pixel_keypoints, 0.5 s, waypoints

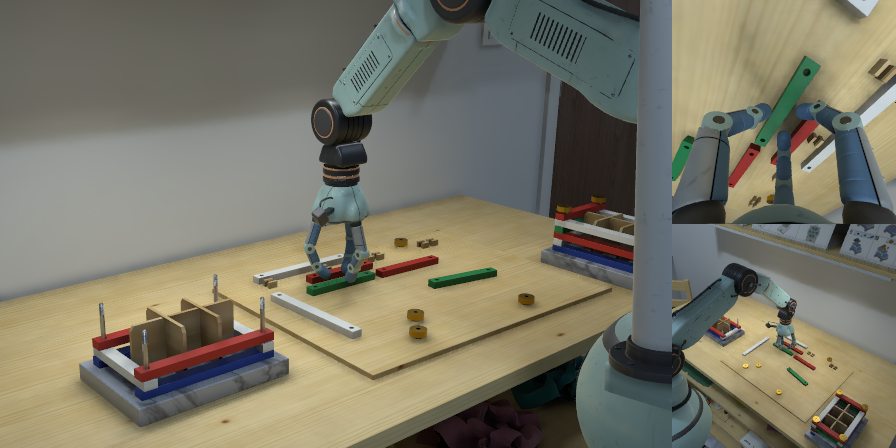R 8 76 1438, 0 96 28, -62 -22 75, 34, tips 0 -25 147, 21 12 146, -22 12 146. Base. Camera 514, 1 -96 -28

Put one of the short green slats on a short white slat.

R504477503515587502493573504t500500500m500499500 B500500500
